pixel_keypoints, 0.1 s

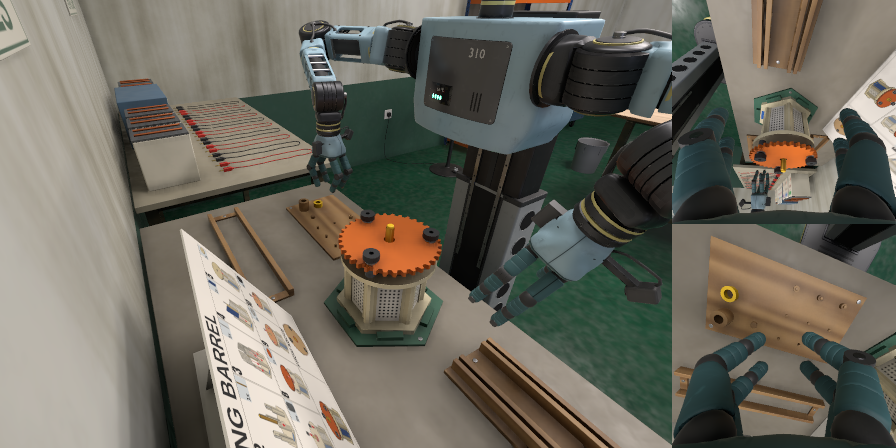R -17 -111 910, 1 85 53, 76 34 -55, 37, tips 19 -26 131, 19 26 131, -19 26 131, -19 -27 131. L 246 81 468, -27 59 76, -76 35 -54, 112, tips 19 66 131, 19 -66 131, -19 -66 131, -19 66 131. Base. Camera 538, -1 -84 -54

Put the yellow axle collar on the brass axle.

R485377580480431580493442571t500500500i500500500m500500500r500500500 L747512500t500499500i500500500m500500500r500500500 B500500500
